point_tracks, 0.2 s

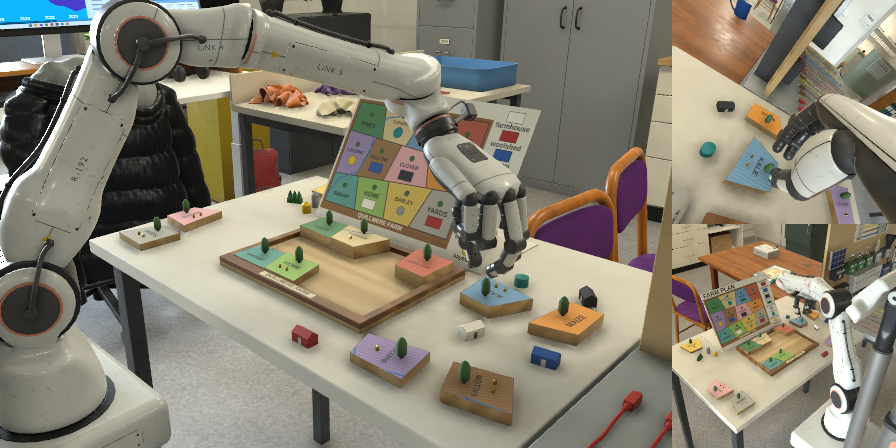R 228 53 985, 6 96 29, 60 20 -77, 23, tips 21 44 177, 34 89 178, 9 88 178, -14 57 94, -31 56 85. Base. Camera 1284, -1 -93 -35
0: (486.7, 180.9, 0.950)
1: (474.8, 254.8, 1.002)
2: (497.2, 261.7, 0.968)
3: (0.021, 0.044, 0.177)
4: (0.034, 0.089, 0.178)
5: (0.009, 0.088, 0.178)
6: (-0.014, 0.057, 0.094)
7: (-0.031, 0.056, 0.085)
base: (0.000, 0.000, 0.000)

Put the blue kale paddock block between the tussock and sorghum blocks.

0: (485.3, 191.1, 0.957)
1: (473.5, 264.1, 1.008)
2: (496.0, 271.3, 0.974)
4: (0.033, 0.089, 0.178)
7: (-0.030, 0.056, 0.084)
